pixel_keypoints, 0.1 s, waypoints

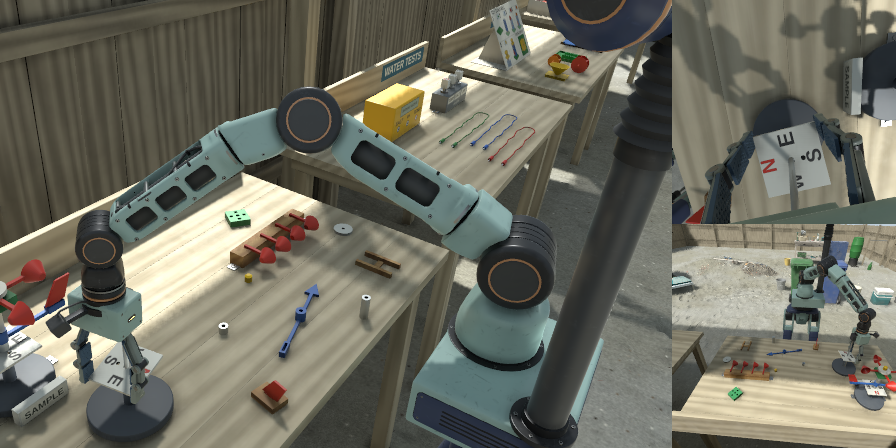R -376 264 1072, -11 86 49, -93 -27 26, 89. Base. Camera 919, 9 -85 -52

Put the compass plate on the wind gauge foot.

R269647502294750497254710508 B500500500
